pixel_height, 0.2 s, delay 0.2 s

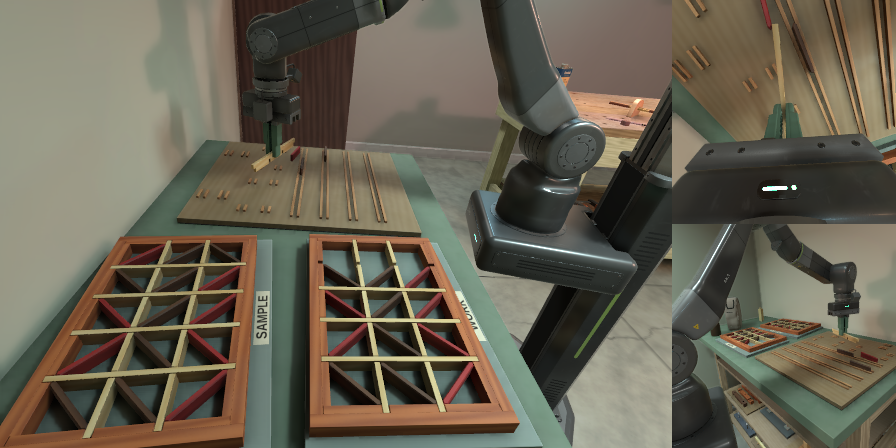R -114 291 752, 2 100 2, 93 -1 -37, 5. Camera 368, 4 53 85, 100 -8 0

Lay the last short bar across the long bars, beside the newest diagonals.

R292167077501534498495
